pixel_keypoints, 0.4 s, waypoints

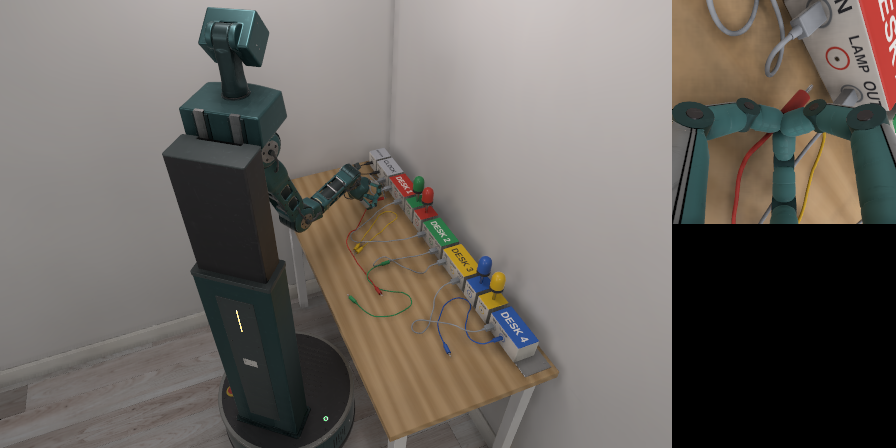R 155 -94 1968, 66 38 64, 62 20 -76, 0, tips 0 -10 138, 5 3 136, -9 5 138. Base. Camera 1287, -4 -74 -67

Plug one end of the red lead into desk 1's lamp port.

R520441501537461503543463498t500519485i481489482m522488478 B500500500
